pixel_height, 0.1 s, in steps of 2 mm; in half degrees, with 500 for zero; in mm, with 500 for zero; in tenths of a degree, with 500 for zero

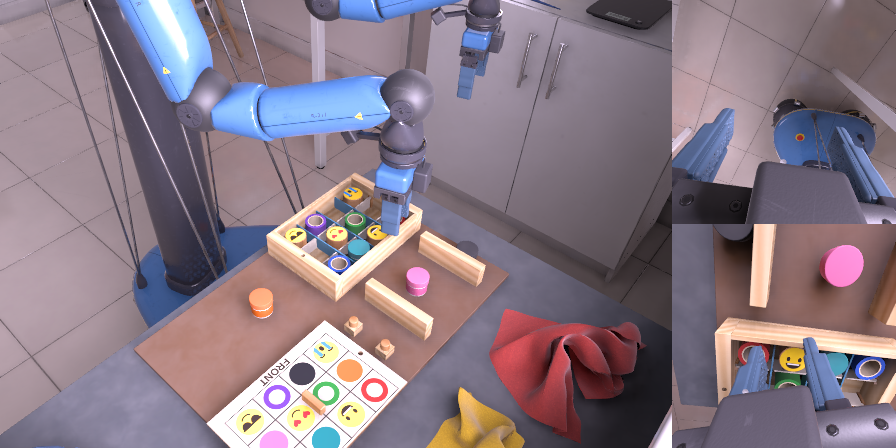R 96 650 698, 0 100 0, -40 0 -92, 38. L 286 635 1106, 0 100 0, -43 0 -90, 94. Base. Camera 1490, 0 69 72, 100 0 0

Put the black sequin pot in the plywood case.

R415220421500462500506 L471080428 B500500500
